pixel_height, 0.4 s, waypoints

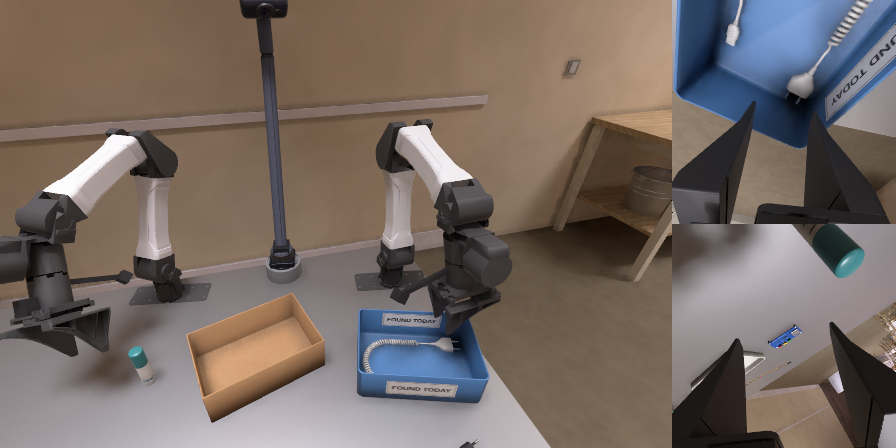R -461 523 401, 21 81 -55, 94 -32 -12, 75. L 211 530 465, 20 98 -7, -20 11 97, 47. Camera 644, 0 54 84, 100 1 0

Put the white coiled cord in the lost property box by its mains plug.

L438321109530516466500
